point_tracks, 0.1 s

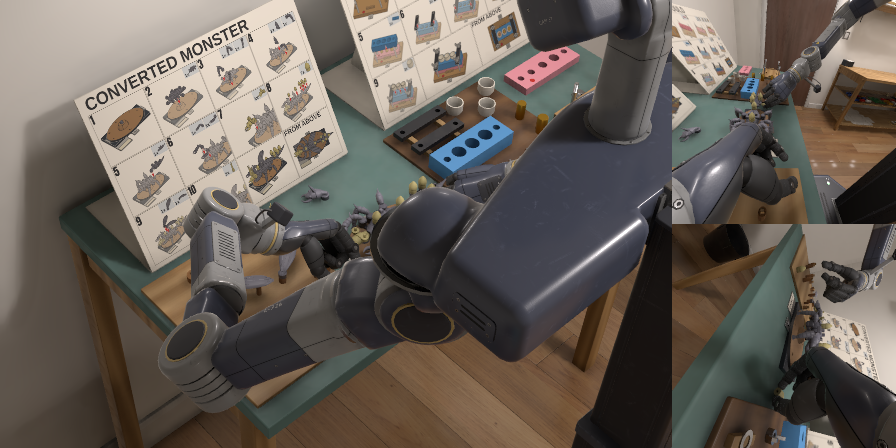R 203 -28 1847, -29 9 95, -90 30 -30, 3, tips 15 33 124, 16 58 125, 6 44 73, -10 41 65, -21 39 59. L 21 83 1651, 57 78 24, -57 60 -56, 13, tips 15 -27 125, 15 -67 126, 7 -44 74, -10 -40 66, -21 -39 60. Base. Camera 1345, 1 -68 -73
0: (486.4, 198.1, 1.732)
1: (462.3, 204.3, 1.850)
2: (450.5, 208.4, 1.843)
3: (0.015, 0.033, 0.124)
4: (0.016, 0.058, 0.125)
5: (0.006, 0.044, 0.073)
6: (-0.010, 0.041, 0.065)
7: (-0.021, 0.039, 0.059)
10: (302.2, 215.5, 1.622)
11: (342.4, 285.4, 1.642)
12: (355.1, 271.4, 1.661)
13: (0.015, -0.027, 0.125)
14: (0.015, -0.067, 0.126)
15: (0.007, -0.044, 0.074)
16: (-0.010, -0.040, 0.066)
17: (-0.021, -0.039, 0.060)
base: (0.000, 0.000, 0.000)

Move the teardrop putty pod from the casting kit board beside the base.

0: (486.9, 198.4, 1.731)
1: (462.3, 204.8, 1.849)
2: (451.5, 208.5, 1.842)
3: (0.015, 0.035, 0.124)
4: (0.016, 0.057, 0.125)
5: (0.006, 0.044, 0.072)
6: (-0.010, 0.041, 0.063)
7: (-0.021, 0.039, 0.058)
10: (302.1, 215.5, 1.622)
11: (342.4, 285.4, 1.642)
12: (355.1, 271.4, 1.661)
17: (-0.022, -0.039, 0.059)
